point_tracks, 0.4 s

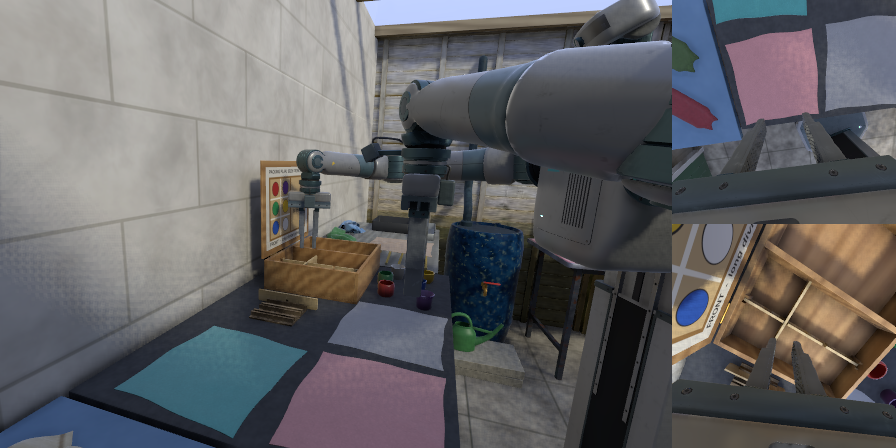R -89 64 1067, -5 98 18, 100 3 9, 26. L 123 88 527, -4 98 19, 30 -17 94, 59. Base. Camera 409, 4 -98 -19
0: (308.3, 205.6, 1.045)
1: (299.7, 242.8, 1.064)
2: (314.2, 243.2, 1.069)
10: (420.2, 203.3, 0.504)
11: (415.3, 271.3, 0.565)
12: (411.2, 287.9, 0.490)
base: (0.000, 0.000, 0.000)

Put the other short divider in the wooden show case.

0: (303.3, 206.4, 0.996)
1: (295.0, 246.1, 1.008)
2: (309.3, 245.1, 1.028)
10: (420.2, 203.2, 0.505)
11: (415.3, 271.3, 0.565)
12: (411.2, 287.8, 0.490)
